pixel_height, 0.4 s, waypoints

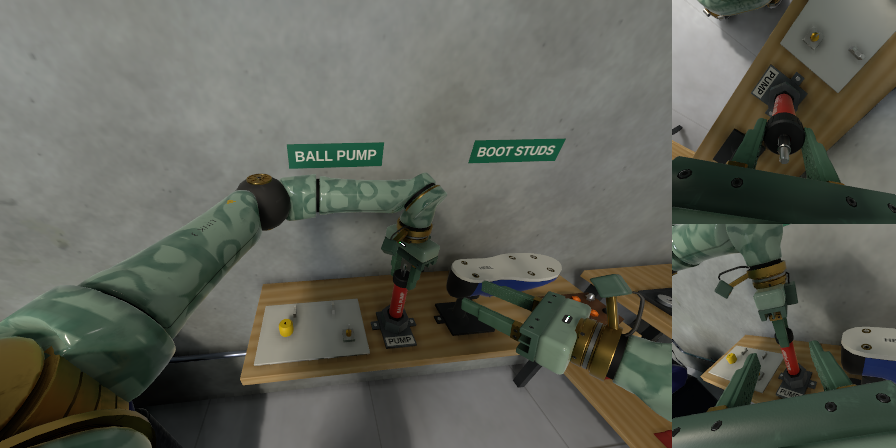R 254 313 273, -56 23 79, 82 0 58, 60. L 160 384 393, -1 100 0, -50 0 86, 42. Head 35 31. Camera 562, 0 51 86, 100 0 0

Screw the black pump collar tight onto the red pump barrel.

R479296249 L402277177499596499494
